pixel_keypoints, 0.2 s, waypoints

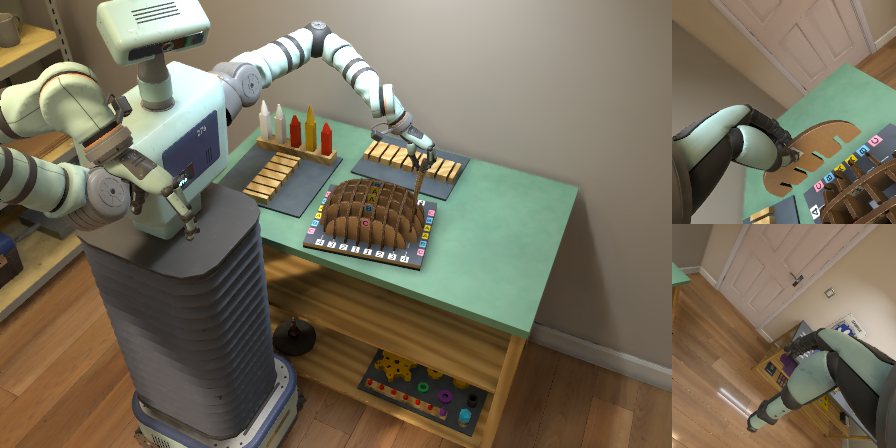R -245 -7 893, 0 75 67, 89 30 -34, 81, tips 13 -10 103, 18 89 104, 3 90 105. L 217 -145 1607, 8 77 64, -96 -12 26, 1, tips 13 -35 104, 18 -48 105, 4 -48 105. Base. Camera 1190, 0 -74 -67

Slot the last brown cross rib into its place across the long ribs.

R312387500301475501357506500 L581372503578431503583432504t502483493i499510496m499505497 B500500500
